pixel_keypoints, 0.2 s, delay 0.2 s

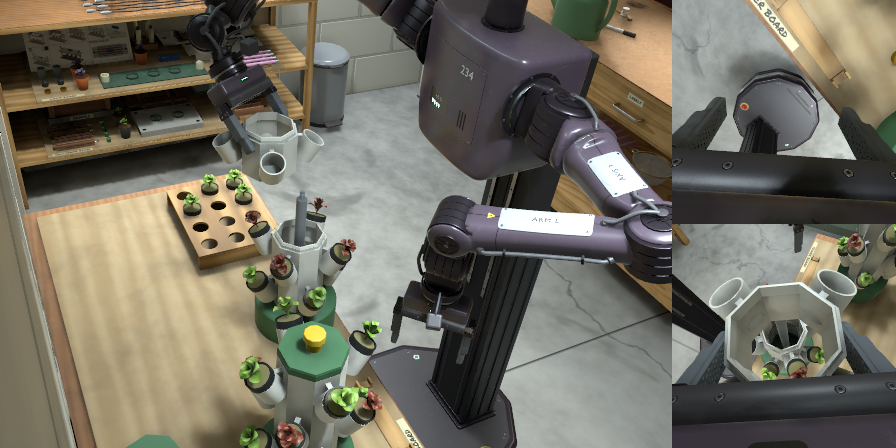R -124 -162 1317, 51 85 14, -58 47 -67, 100. L 164 216 1285, -8 78 62, -94 -27 22, 110. Base. Camera 1138, 8 -78 -62

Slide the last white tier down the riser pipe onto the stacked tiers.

R422318480475376493451420490 L601608500 B500500500
